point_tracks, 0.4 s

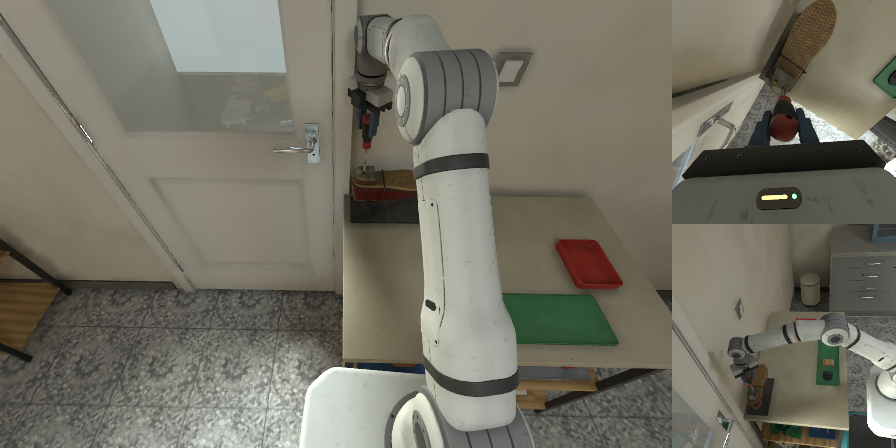R 81 -251 823, 2 61 80, 60 63 -49, 33. Base. Head 5 50. Camera 820, 0 -64 -77
0: (369.4, 82.8, 0.728)
1: (359.7, 122.1, 0.836)
2: (372.9, 131.8, 0.810)
base: (0.000, 0.000, 0.000)
head: (0.081, 0.880)

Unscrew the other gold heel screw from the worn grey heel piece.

0: (368.8, 83.0, 0.735)
1: (367.2, 122.5, 0.842)
2: (364.2, 132.2, 0.816)
head: (0.082, 0.877)
